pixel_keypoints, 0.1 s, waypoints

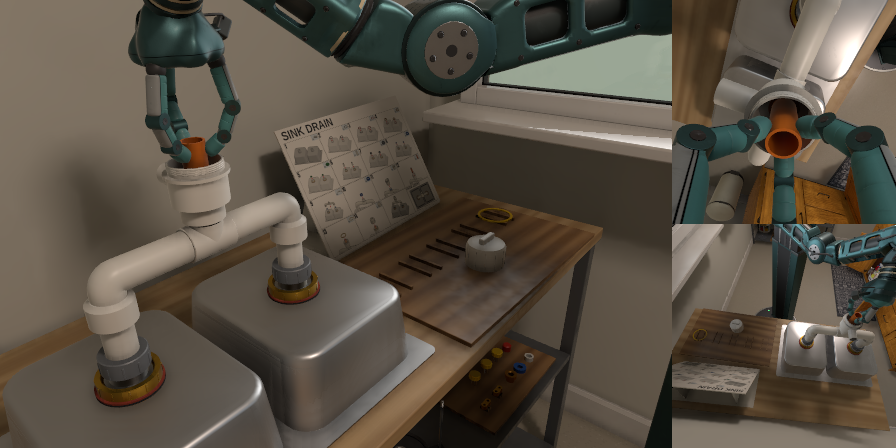R -168 -92 614, 3 90 44, 63 32 -71, 24, tips 0 -21 151, 18 10 152, -17 10 152. Base. Camera 553, -4 -90 -43

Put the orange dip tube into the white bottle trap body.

R339221503348376503365389498t500499500i501500500m499501500 B500500499
